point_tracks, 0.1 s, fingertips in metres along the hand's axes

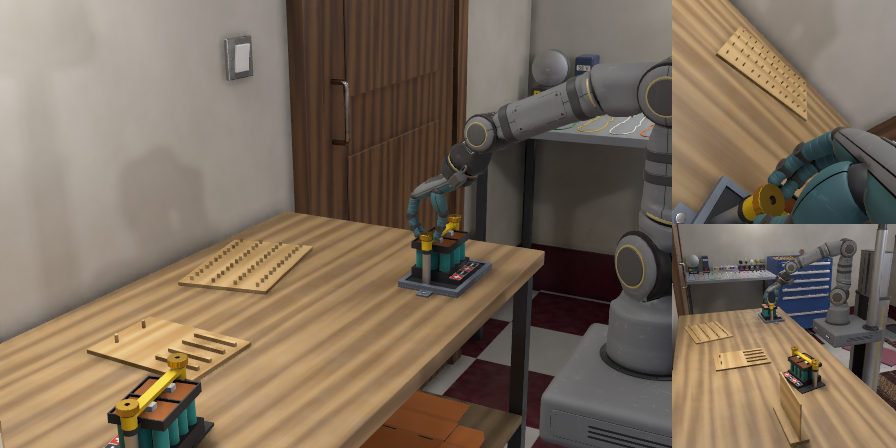R 162 14 1486, 2 95 31, -77 -18 61, 23, tips 13 21 104, 20 57 105, 5 56 105. Base. Camera 573, -3 -95 -30
0: (427.9, 164.6, 1.449)
1: (437.3, 233.2, 1.473)
2: (417.0, 228.7, 1.499)
3 thumb: (0.013, 0.021, 0.104)
4 index: (0.020, 0.057, 0.105)
5 middle: (0.005, 0.056, 0.105)
base: (0.000, 0.000, 0.000)

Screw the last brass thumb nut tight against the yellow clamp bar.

0: (428.0, 164.7, 1.449)
1: (433.2, 232.3, 1.478)
2: (421.2, 229.7, 1.493)
3 thumb: (0.014, 0.034, 0.101)
4 index: (0.019, 0.051, 0.103)
5 middle: (0.005, 0.052, 0.103)
